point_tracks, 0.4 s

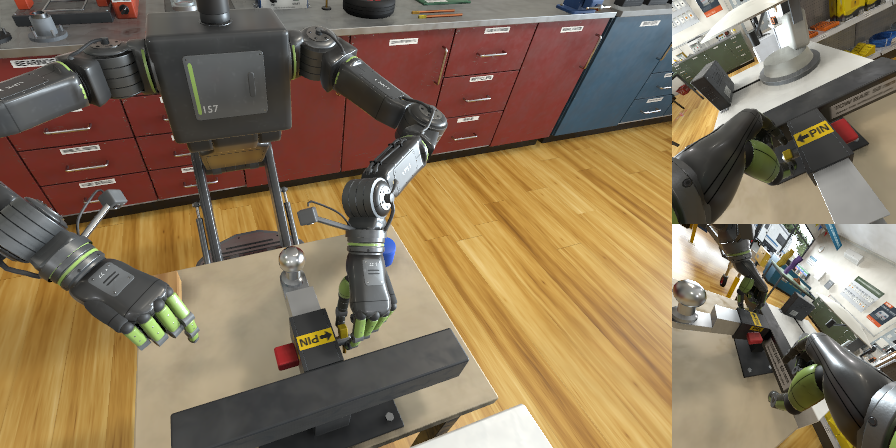R -233 153 534, 24 77 59, 90 6 -44, 32, tips 15 14 124, 15 80 125, 6 43 74, -10 40 66, -21 39 59. L 15 178 612, -28 81 52, -33 -59 74, 15, tips 15 -26 124, 15 -68 125, 7 -44 68, -10 -41 61, -22 -40 56. Base. Camera 1427, 5 -71 -70
0: (125.7, 271.9, 0.463)
1: (161.0, 326.3, 0.546)
2: (186.6, 332.9, 0.523)
3: (0.015, 0.014, 0.124)
4: (0.015, 0.080, 0.125)
5: (0.006, 0.043, 0.074)
6: (-0.010, 0.040, 0.066)
7: (-0.021, 0.039, 0.059)
10: (368.1, 277.8, 0.550)
11: (340.5, 322.7, 0.625)
12: (347.8, 339.6, 0.599)
13: (0.015, -0.026, 0.124)
14: (0.015, -0.068, 0.125)
15: (0.007, -0.044, 0.068)
16: (-0.010, -0.041, 0.061)
17: (-0.022, -0.040, 0.056)
base: (0.000, 0.000, 0.000)

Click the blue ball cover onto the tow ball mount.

0: (125.6, 272.3, 0.463)
1: (161.0, 326.5, 0.546)
2: (186.6, 333.1, 0.523)
3: (0.015, 0.015, 0.124)
5: (0.006, 0.043, 0.075)
10: (369.4, 280.6, 0.546)
11: (341.6, 325.5, 0.621)
12: (348.8, 342.4, 0.596)
14: (0.015, -0.067, 0.125)
15: (0.007, -0.044, 0.074)
16: (-0.010, -0.041, 0.065)
17: (-0.022, -0.040, 0.058)
